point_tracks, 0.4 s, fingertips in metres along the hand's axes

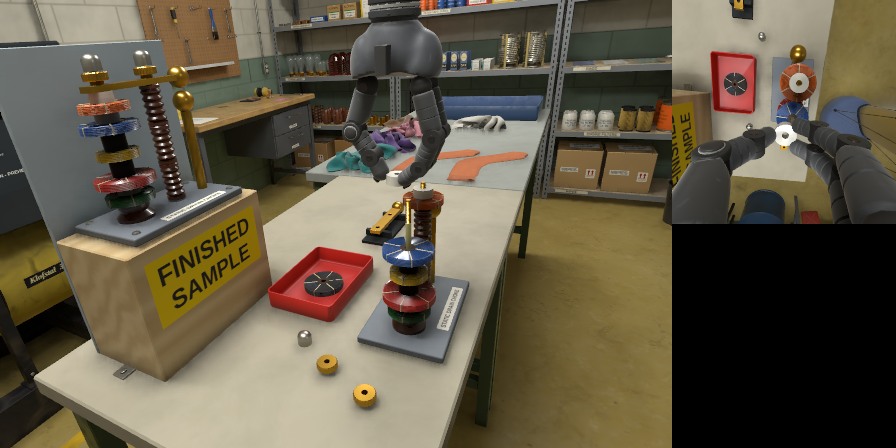R 80 -75 550, 7 90 42, 89 13 -43, 17, tips 0 -22 176, 15 19 178, -15 18 178. Base. Camera 1306, -8 -91 -41
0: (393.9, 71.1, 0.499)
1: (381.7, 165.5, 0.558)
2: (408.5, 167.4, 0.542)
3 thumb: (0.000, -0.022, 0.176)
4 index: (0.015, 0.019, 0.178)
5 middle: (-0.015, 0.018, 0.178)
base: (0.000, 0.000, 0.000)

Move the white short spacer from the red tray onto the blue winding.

0: (405.1, 78.5, 0.490)
1: (397.8, 174.3, 0.545)
2: (414.6, 175.4, 0.535)
3 thumb: (0.000, -0.013, 0.174)
4 index: (0.015, 0.011, 0.176)
5 middle: (-0.015, 0.013, 0.176)
